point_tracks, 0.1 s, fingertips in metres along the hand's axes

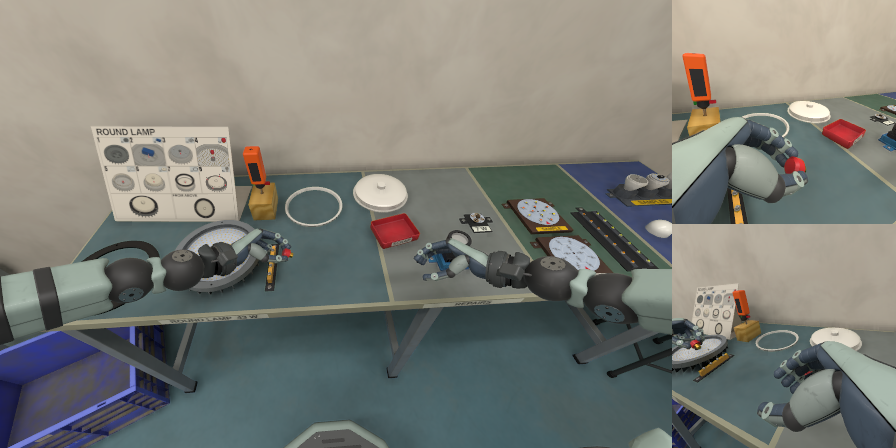R 181 88 530, -83 45 34, -15 -75 64, 30, tips 12 18 105, 18 61 106, 3 60 105, -10 61 102. L -117 64 581, 82 37 44, 0 77 -64, 15, tips 14 -25 104, 20 -52 105, 4 -53 104, -8 -37 47. Base. Camera 1455, 0 -68 -73
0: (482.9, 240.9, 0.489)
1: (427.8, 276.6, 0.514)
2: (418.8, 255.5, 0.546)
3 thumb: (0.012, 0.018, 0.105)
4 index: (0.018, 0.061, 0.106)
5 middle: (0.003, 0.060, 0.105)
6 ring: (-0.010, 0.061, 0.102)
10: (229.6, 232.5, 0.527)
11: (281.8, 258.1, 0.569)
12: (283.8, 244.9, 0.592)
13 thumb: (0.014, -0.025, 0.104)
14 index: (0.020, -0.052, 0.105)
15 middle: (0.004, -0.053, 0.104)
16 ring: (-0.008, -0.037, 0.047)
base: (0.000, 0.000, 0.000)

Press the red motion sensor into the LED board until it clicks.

0: (491.1, 236.4, 0.478)
1: (438.4, 277.0, 0.514)
2: (428.2, 255.9, 0.545)
6 ring: (-0.010, 0.060, 0.102)
10: (219.6, 223.7, 0.532)
11: (267.8, 251.9, 0.588)
12: (269.7, 244.5, 0.601)
13 thumb: (0.014, -0.034, 0.101)
14 index: (0.019, -0.046, 0.103)
15 middle: (0.004, -0.048, 0.103)
